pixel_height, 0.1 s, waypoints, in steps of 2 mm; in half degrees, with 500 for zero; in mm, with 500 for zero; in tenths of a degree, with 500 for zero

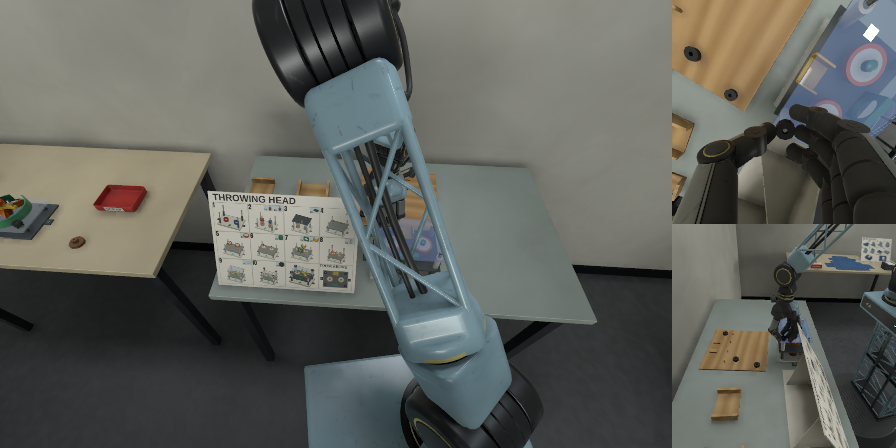R 134 740 616, 0 100 0, 41 0 -91, 23, tips 0 -22 176, 30 15 176, 0 24 179, -30 15 176. Base. Camera 1713, 0 79 62, 100 0 0

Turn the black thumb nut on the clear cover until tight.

R379214486500550500486t500508497i500501500m500489497r500500500 B500500500
